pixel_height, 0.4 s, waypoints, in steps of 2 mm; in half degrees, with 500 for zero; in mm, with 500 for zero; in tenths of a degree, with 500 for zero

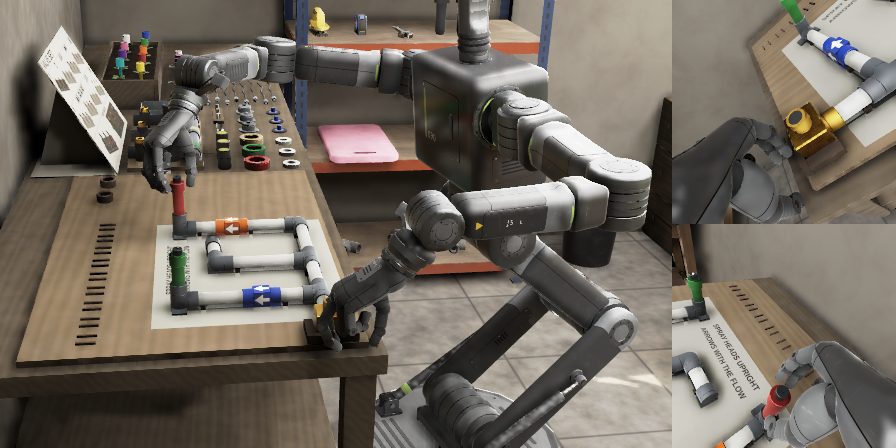R -284 593 1616, 22 94 -26, -74 -1 -67, 40, tips 15 19 125, 24 75 126, 6 74 125, -10 41 65, -22 40 59. L 46 683 1200, -1 100 0, 99 1 15, 42, tips 15 -18 124, 24 -75 125, 6 -75 125, -10 -40 66, -21 -39 59. Base. Camera 1571, 1 38 92, 100 -2 0

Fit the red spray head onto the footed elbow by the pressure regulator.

R176174497526499522501t500500500i500501500m500500500r500499501l501499501 L354338444500500500499t500500500m500500500r500500500l500500500 B500500500
